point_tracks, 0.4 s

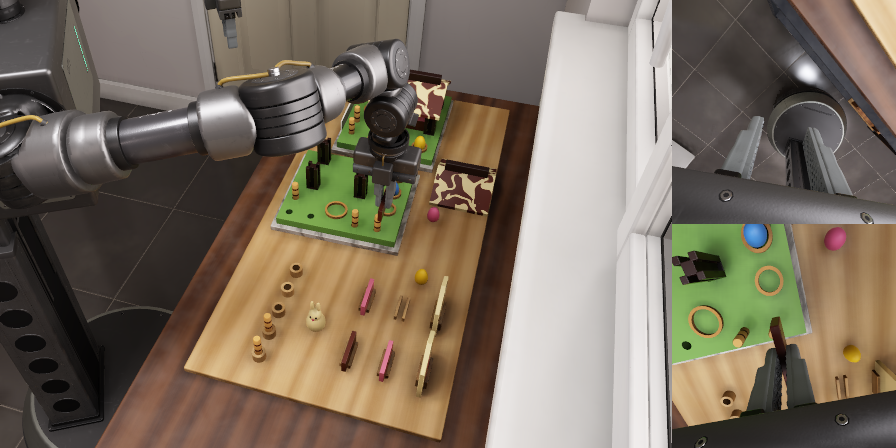R 89 -45 1246, 0 69 73, 96 21 -19, 7. L -232 -411 1483, 0 69 73, 29 70 -66, 40. Camera 1006, 0 -69 -73
0: (386.9, 148.7, 1.158)
1: (376.1, 197.1, 1.248)
2: (390.2, 200.0, 1.243)
10: (223.0, -16.3, 1.396)
11: (231.9, 42.6, 1.464)
12: (226.8, 28.5, 1.503)

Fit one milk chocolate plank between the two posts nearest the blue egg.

0: (372.7, 104.5, 1.228)
1: (364.0, 153.6, 1.317)
2: (376.2, 155.9, 1.313)
10: (223.0, -16.3, 1.397)
11: (231.9, 42.5, 1.464)
12: (226.9, 28.4, 1.503)
